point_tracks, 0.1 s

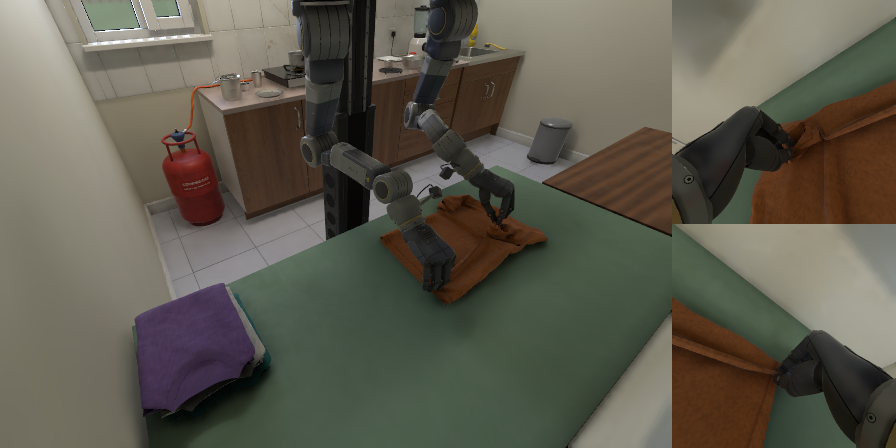R 228 130 679, 16 90 40, 48 28 -83, 0, tips 16 38 125, 17 51 125, 5 45 125, -13 47 121, -27 49 109. L 440 -15 832, 28 87 41, -73 -8 68, 0, tips 16 -40 124, 24 -52 126, 3 -47 125, -13 -47 122, -28 -49 110. Base. Camera 1354, -2 -79 -61
0: (436.0, 233.7, 0.631)
1: (434.3, 279.8, 0.687)
2: (441.1, 283.8, 0.670)
3: (0.016, 0.038, 0.125)
4: (0.017, 0.051, 0.125)
5: (0.005, 0.045, 0.125)
6: (-0.013, 0.047, 0.121)
7: (-0.027, 0.049, 0.109)
10: (493.9, 176.2, 0.784)
11: (493.0, 217.1, 0.839)
12: (501.1, 217.6, 0.826)
13: (0.016, -0.040, 0.124)
14: (0.024, -0.052, 0.126)
15: (0.003, -0.047, 0.125)
16: (-0.013, -0.047, 0.122)
17: (-0.028, -0.049, 0.110)
base: (0.000, 0.000, 0.000)

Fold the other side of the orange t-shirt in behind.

0: (435.9, 233.6, 0.630)
1: (434.1, 279.6, 0.687)
2: (441.1, 283.7, 0.670)
3: (0.018, 0.062, 0.114)
4: (0.019, 0.036, 0.120)
5: (0.005, 0.040, 0.122)
6: (-0.013, 0.048, 0.121)
7: (-0.027, 0.050, 0.109)
10: (495.5, 175.6, 0.781)
11: (494.5, 216.7, 0.836)
12: (502.5, 217.2, 0.823)
13: (0.017, -0.062, 0.115)
14: (0.020, -0.038, 0.120)
15: (0.005, -0.041, 0.122)
16: (-0.013, -0.048, 0.122)
